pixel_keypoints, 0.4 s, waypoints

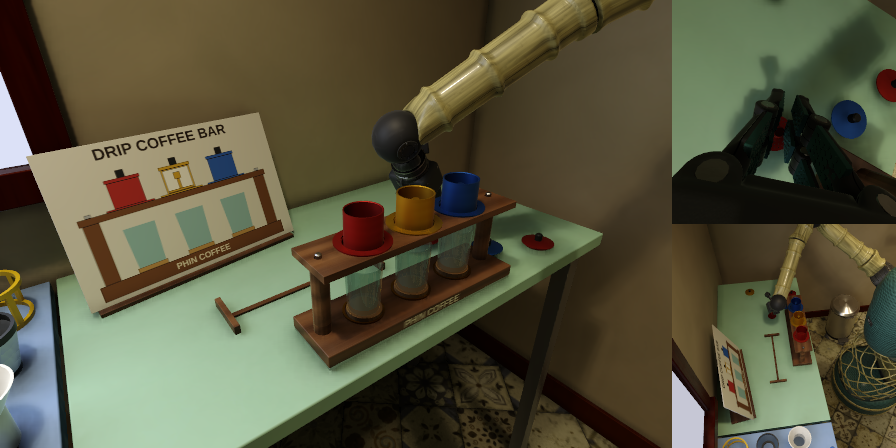R 200 -25 843, 42 52 74, 74 28 -61, 12. Camera 433, -3 -89 -45

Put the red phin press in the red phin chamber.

R591329373586395398601396411
